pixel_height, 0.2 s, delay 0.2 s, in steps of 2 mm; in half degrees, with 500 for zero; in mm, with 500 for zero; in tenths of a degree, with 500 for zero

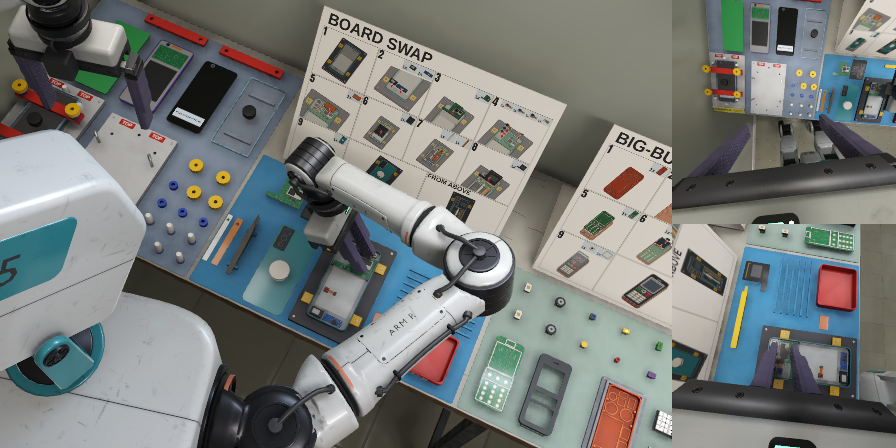R 126 1147 483, 38 91 -18, -43 0 -91, 24. L -274 863 578, 0 100 0, 98 0 -20, 128. Base. Camera 2031, 6 90 43, 100 -7 0

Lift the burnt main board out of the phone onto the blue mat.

R362258439500500500476 L096107584
